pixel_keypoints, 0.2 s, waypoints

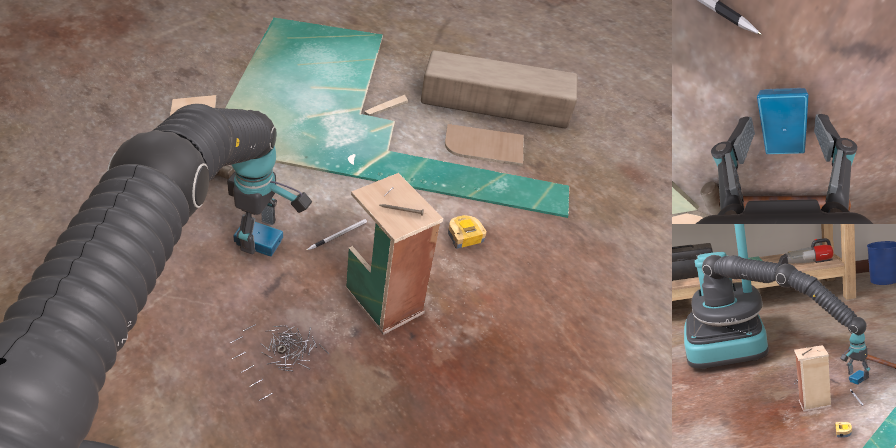R -144 17 1310, -3 69 72, -39 65 -65, 70. Camera 982, 3 -70 -72

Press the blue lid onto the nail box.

R419440499432488498412534501
